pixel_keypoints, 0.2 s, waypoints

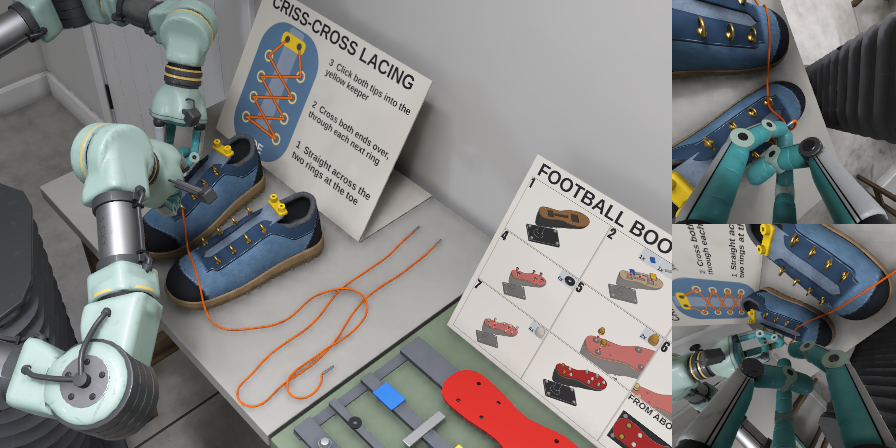R -240 -61 1208, 11 8 99, -78 63 3, 18, tips 0 24 114, 12 7 147, -12 7 146. L -275 -82 1351, -18 95 26, -58 11 -81, 9, tips 0 -28 102, 4 -1 145, -5 -1 145. Base. Camera 1000, 0 -72 -70

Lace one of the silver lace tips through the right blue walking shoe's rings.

R297398514336412512319435511t500500500i500500500m500500500 L344318500326426497343423503t500500499i483502490m518503489 B500500500
